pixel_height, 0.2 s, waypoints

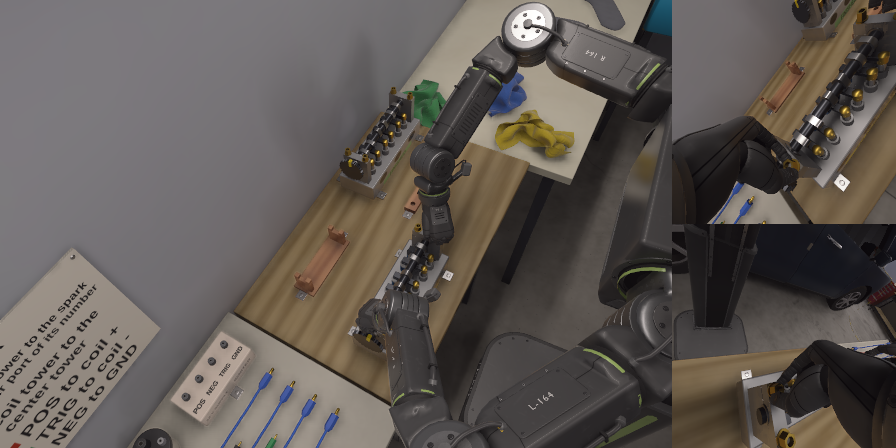R 138 952 583, -4 98 21, 17 22 -96, 2, tips 11 28 104, 13 48 105, 6 37 55, -9 34 50, -18 33 46. L 3 953 369, 15 98 -16, 68 -21 -70, 2, tips 12 -28 104, 13 -48 105, 6 -37 56, -8 -34 50, -18 -33 45. Base. Camera 1108, -8 83 55, 99 10 0

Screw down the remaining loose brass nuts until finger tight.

R438235156499555501498t506527488i505477488m500500498r500501498l500500499 L384327155500556499498t503476490i505523488m500500499r500500499l500500499 B500500500
